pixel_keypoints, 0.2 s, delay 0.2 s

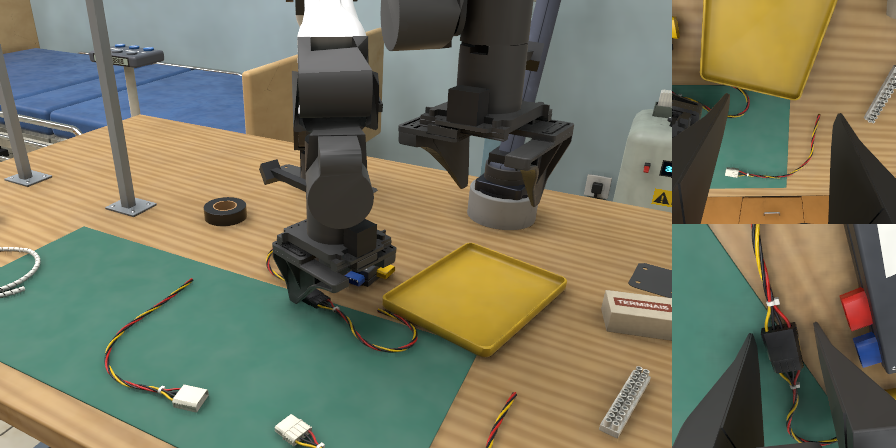R -32 73 703, 0 89 46, 73 -31 61, 42. L 164 -39 603, 1 91 42, 78 26 -58, 75. Camera 393, 0 -89 -45

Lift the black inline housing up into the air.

R468454498458603507479588482
